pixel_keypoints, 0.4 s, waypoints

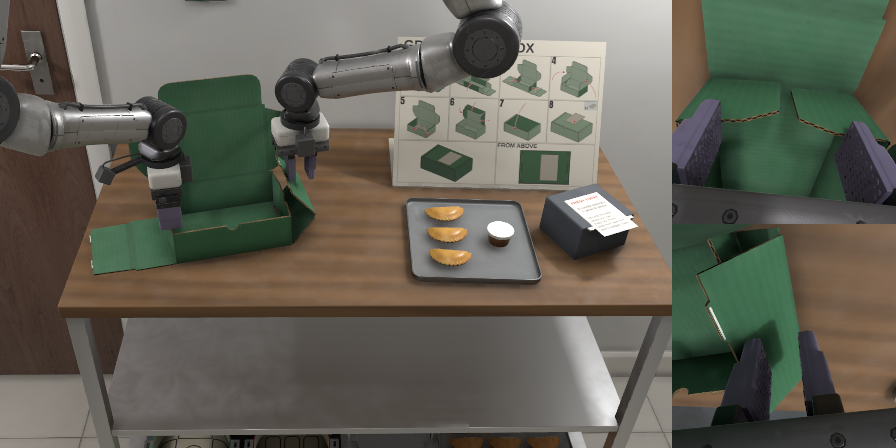R -66 -100 1424, -3 80 61, 96 -15 24, 24. L -302 -32 1389, -3 79 62, -24 -61 76, 87. Base. Camera 903, 2 -79 -61

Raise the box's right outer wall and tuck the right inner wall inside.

R449343501426431497474422505 L324394505330452505334506502 B500500500
